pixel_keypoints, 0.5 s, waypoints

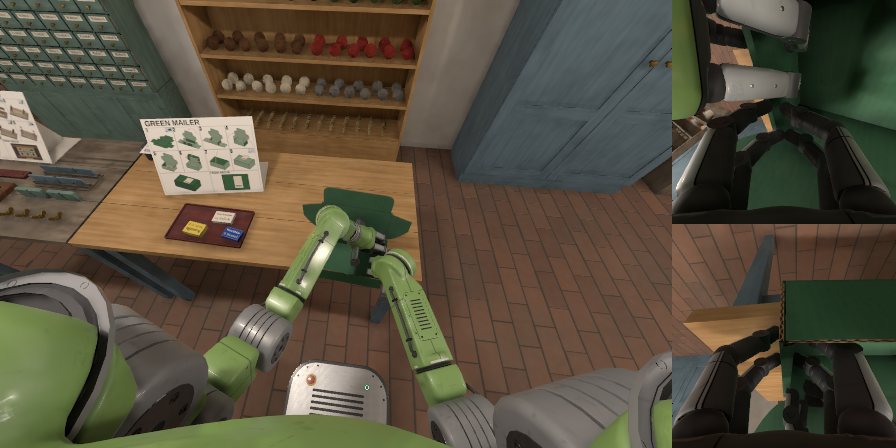R 158 148 830, 7 17 98, -98 -15 10, 10, tips 18 -9 146, 18 17 145, -18 15 146, -18 -9 146. L 137 76 828, 59 32 74, -79 4 61, 7, tips 18 2 145, 18 -21 149, -18 -6 146, -18 8 146. Base. Camera 811, 0 -57 -82

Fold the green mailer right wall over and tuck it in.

R550563506549564505543563504t500500500i500500501m500500500r500502499 L527514475541530477546530485t500500500i500519496m500503499r500497499 B500500500
